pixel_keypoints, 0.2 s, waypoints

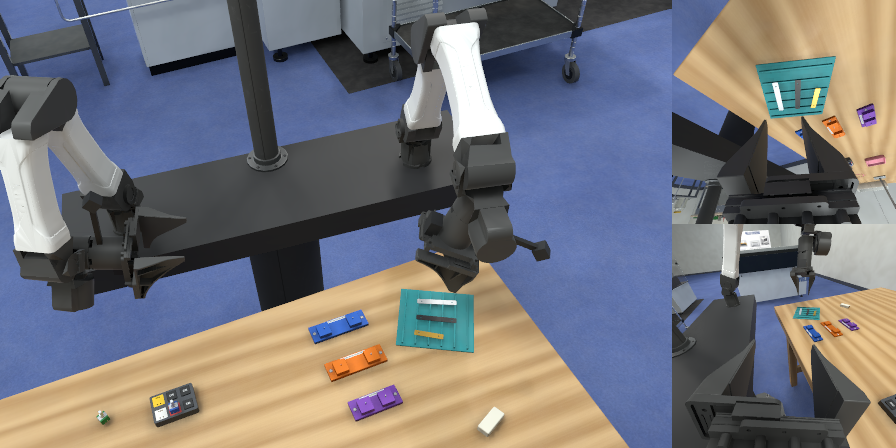R -263 25 1046, 98 2 19, 10 82 -57, 75. L 201 89 1055, -30 64 71, -15 71 -69, 46. Camera 916, -5 -70 -71

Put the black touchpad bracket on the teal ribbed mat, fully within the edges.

R268520500 L657496497622585498623541497
